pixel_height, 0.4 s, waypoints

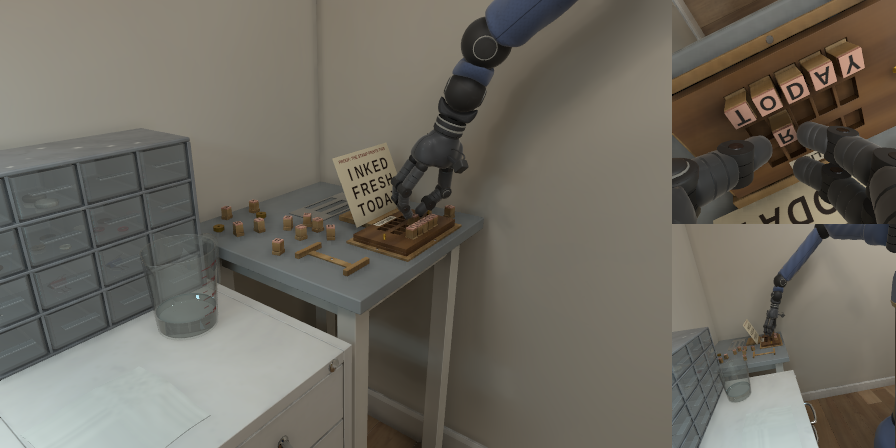R 166 352 1008, -30 94 16, -89 -22 -41, 18, tips 0 -21 176, 15 19 178, -15 19 178. Base. Camera 409, 0 36 93, 100 1 0

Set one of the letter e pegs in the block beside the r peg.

R402196082500499500499t500500500i500500500m500500500 B500500500
